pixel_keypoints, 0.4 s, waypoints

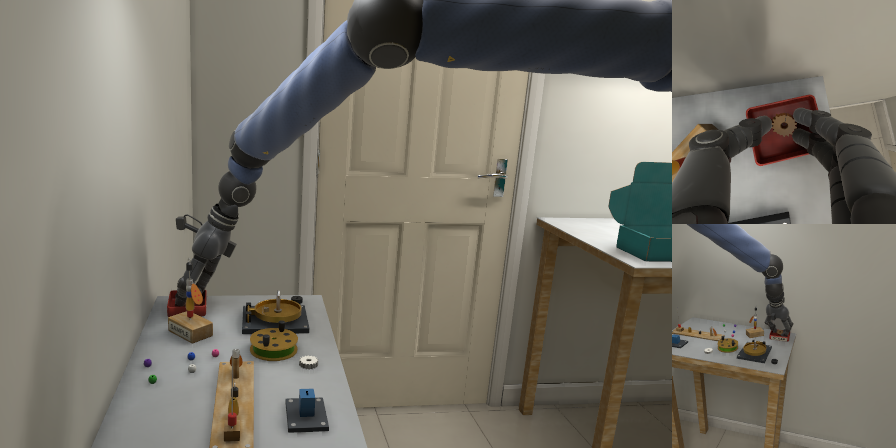R -324 151 1236, -46 85 25, 8 -24 97, 27, tips 0 -28 177, 15 22 178, -15 22 178. Base. Camera 505, 5 -97 -25

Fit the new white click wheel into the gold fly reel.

R373520497346597492355582502t500494500i500509500m500508500 B500500500
